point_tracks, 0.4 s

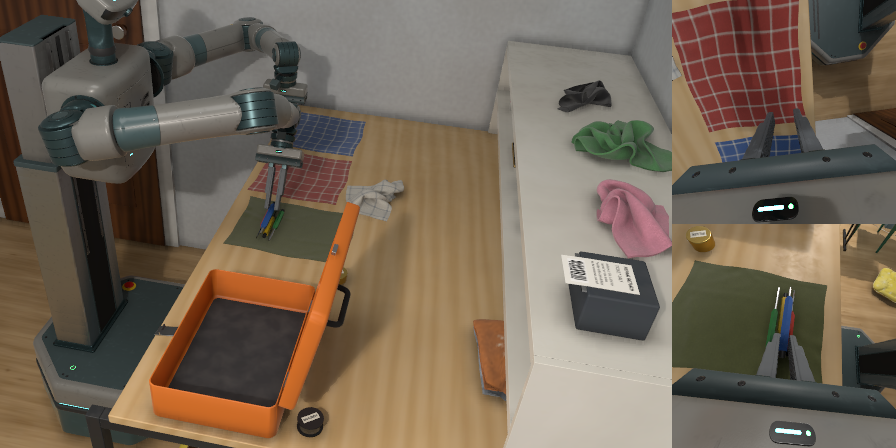R -180 -52 1865, -15 99 0, -98 -15 11, 17. L -164 -290 2096, -7 82 57, -98 -15 11, 36. Base. Camera 1068, 6 -82 -57
0: (277.9, 162.7, 1.865)
1: (277.7, 205.6, 1.863)
2: (265.1, 203.7, 1.868)
10: (284.3, 96.6, 2.028)
11: (274.9, 130.5, 2.099)
12: (292.0, 133.0, 2.093)
base: (0.000, 0.000, 0.000)

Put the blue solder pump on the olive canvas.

0: (277.9, 162.9, 1.865)
1: (279.6, 206.1, 1.862)
2: (263.2, 203.6, 1.867)
10: (284.2, 96.6, 2.028)
11: (274.9, 130.5, 2.099)
12: (291.9, 132.9, 2.093)
